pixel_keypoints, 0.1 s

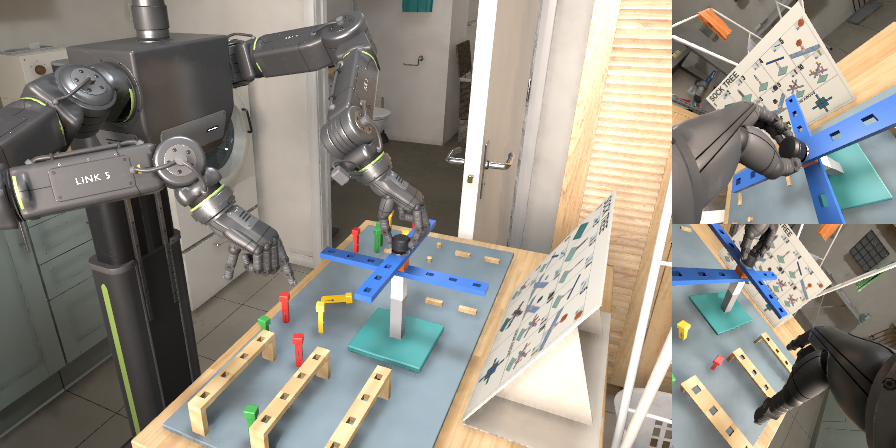R -113 79 788, 2 91 42, 98 7 -19, 60, tips 13 -10 103, 13 89 104, 5 36 62, -9 34 56, -18 33 50. L 112 25 910, 2 90 43, -96 -10 26, 25, tips 13 -19 104, 20 -57 106, 5 -56 105, -8 -34 53, -18 -33 47. Base. Camera 1476, -2 -90 -43

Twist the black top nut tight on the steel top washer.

R417466500t500500500i500500500m500500499l500500500 L567422501557516505571524495t501484496i499509498m500506498r500500499l500500498 B500500500
